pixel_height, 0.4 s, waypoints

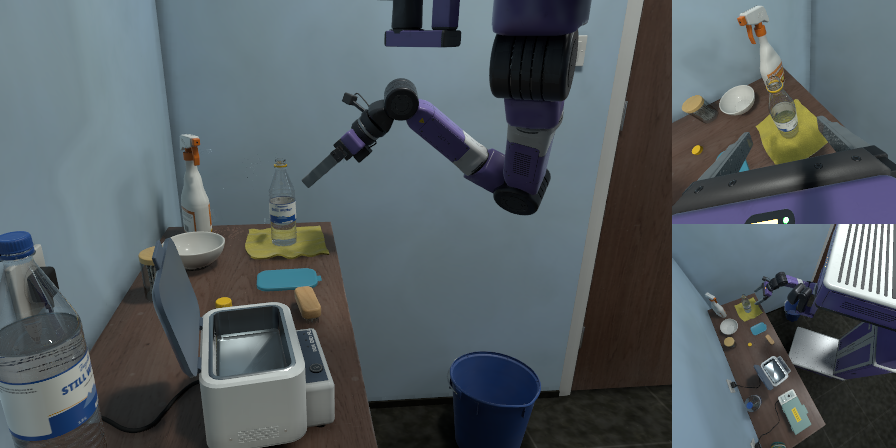R -47 314 1175, -71 68 19, 27 1 96, 110. Camera 501, 0 35 94, 100 1 0

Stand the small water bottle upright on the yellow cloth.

done
